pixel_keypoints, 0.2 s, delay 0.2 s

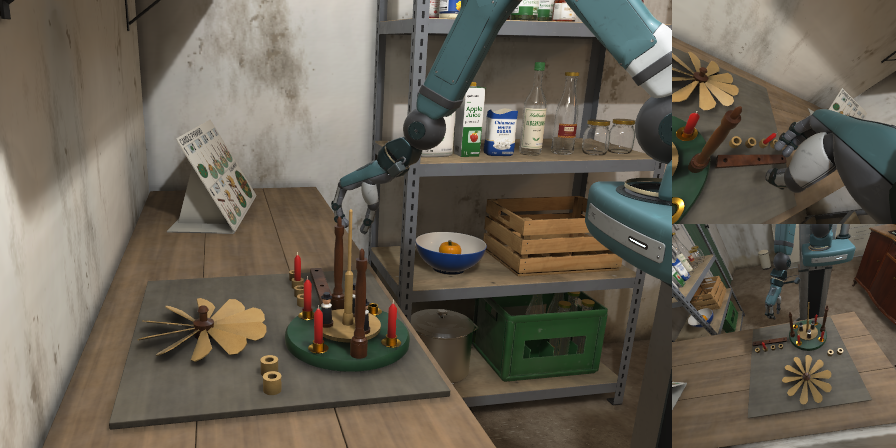R 36 0 1179, -8 94 33, -86 -24 45, 29, tips 15 25 125, 24 69 126, 6 69 125. Camera 521, 2 -96 -29

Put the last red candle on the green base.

R493421570493510551476501558t500500500i500500500m500500500
